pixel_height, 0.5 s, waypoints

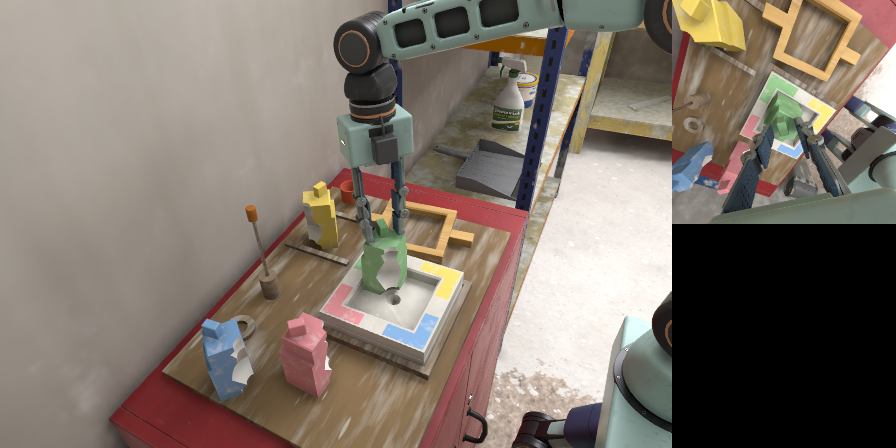R 31 499 596, 4 99 -13, 96 0 27, 39. Base. Camera 669, -6 64 77, 100 9 0

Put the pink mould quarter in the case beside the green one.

R377207213503531500500 B500500500
